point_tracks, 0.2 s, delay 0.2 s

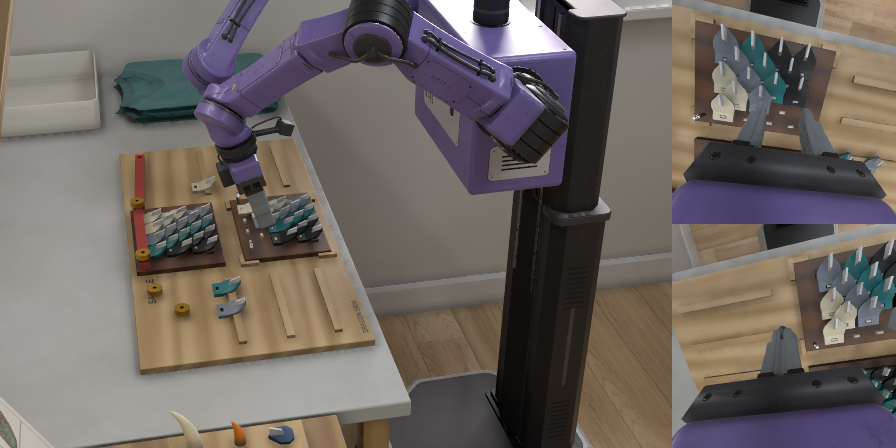R -165 -117 2089, 28 79 54, 21 50 -84, 3. L -127 -21 1946, 28 79 54, 21 50 -84, 46. Base. Camera 1044, 0 -86 -51
0: (225.2, 105.9, 2.024)
1: (245.9, 157.8, 2.099)
2: (247.5, 163.3, 2.080)
10: (239.5, 153.7, 1.881)
11: (264.9, 220.3, 1.918)
12: (259.1, 201.6, 1.974)
base: (0.000, 0.000, 0.000)

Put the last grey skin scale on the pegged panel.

0: (236.7, 127.9, 1.944)
1: (258.0, 181.3, 2.017)
2: (259.7, 186.6, 2.000)
10: (222.3, 185.4, 1.786)
11: (249.7, 254.8, 1.823)
12: (244.0, 234.2, 1.879)
